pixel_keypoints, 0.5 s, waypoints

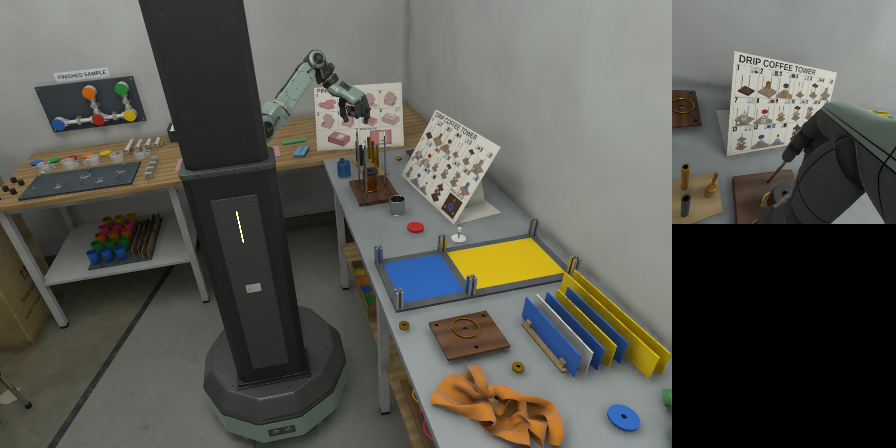R 77 -404 1730, 16 75 65, 90 16 -41, 41, tips 20 14 149, 20 96 150, 8 53 90, -13 48 80. Base. Camera 885, -7 -84 -54

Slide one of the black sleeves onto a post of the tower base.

R515313544515350544523352550t500517500i500485500m500500501r500500499 B500500499
